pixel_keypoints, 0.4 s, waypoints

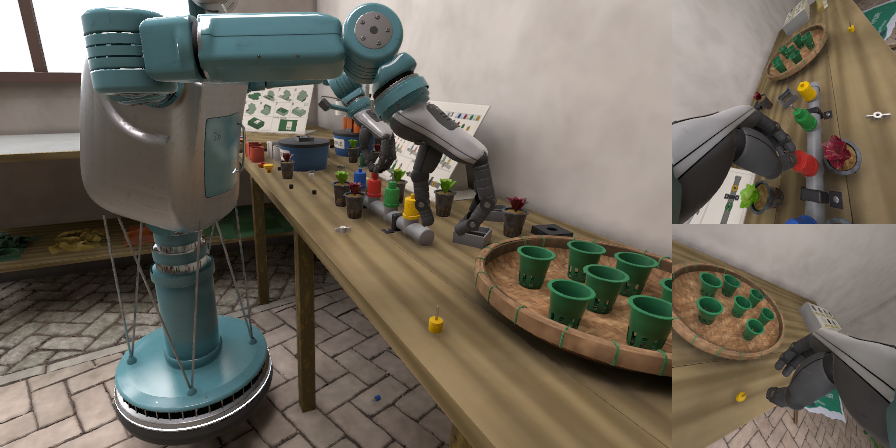R 134 -6 485, -1 94 34, 86 18 -48, 28, tips 15 25 124, 24 68 125, 6 68 125. L 95 -138 970, -3 94 33, -83 -21 52, 2, tips 16 -40 122, 23 -55 124, 6 -59 125. Base. Camera 1078, 1 -94 -34

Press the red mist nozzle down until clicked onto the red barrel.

R620340500590486500629496500t500500500i500500500m500500500 L546351509535425507541427512t500493498i499503499m500507497 B500500500
